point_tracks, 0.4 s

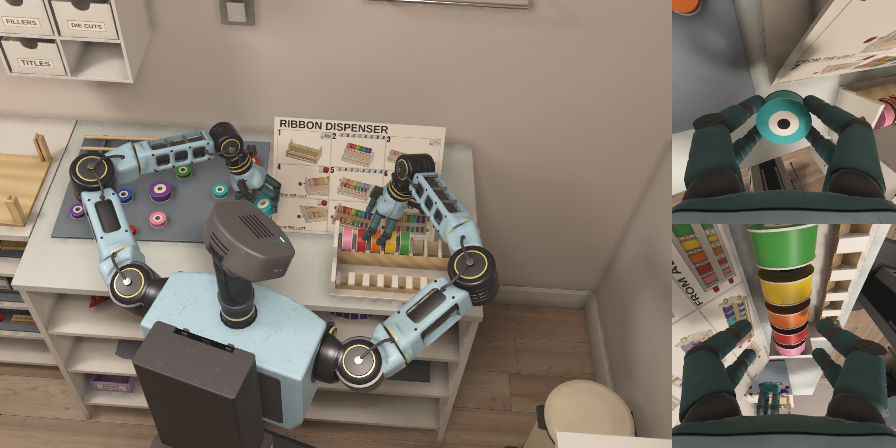R 93 1 1819, -35 55 76, -14 77 -62, 66, tips 19 -41 131, 19 41 131, -19 42 131, -19 -42 131. L -178 -48 1889, 33 64 69, 94 -12 -33, 38, tips 19 27 130, 19 -28 131, -19 -29 131, -19 29 131. Base. Camera 1544, 2 -63 -77
0: (394.7, 194.6, 1.728)
1: (375.8, 209.8, 1.846)
2: (372.0, 237.7, 1.792)
3: (0.019, -0.041, 0.131)
4: (0.019, 0.041, 0.131)
5: (-0.019, 0.042, 0.131)
6: (-0.019, -0.042, 0.131)
10: (243.2, 170.0, 1.806)
11: (273.8, 202.0, 1.879)
12: (252.6, 205.0, 1.898)
13: (0.019, 0.027, 0.130)
14: (0.019, -0.028, 0.131)
15: (-0.019, -0.029, 0.131)
16: (-0.019, 0.029, 0.131)
base: (0.000, 0.000, 0.000)

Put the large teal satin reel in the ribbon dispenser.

0: (370.6, 194.8, 1.730)
1: (340.8, 202.1, 1.837)
2: (333.6, 229.5, 1.784)
3: (0.019, -0.042, 0.131)
10: (259.9, 174.1, 1.765)
11: (300.9, 202.2, 1.811)
12: (288.0, 208.1, 1.837)
13: (0.019, 0.014, 0.127)
14: (0.019, -0.007, 0.125)
15: (-0.019, -0.006, 0.124)
16: (-0.019, 0.007, 0.124)
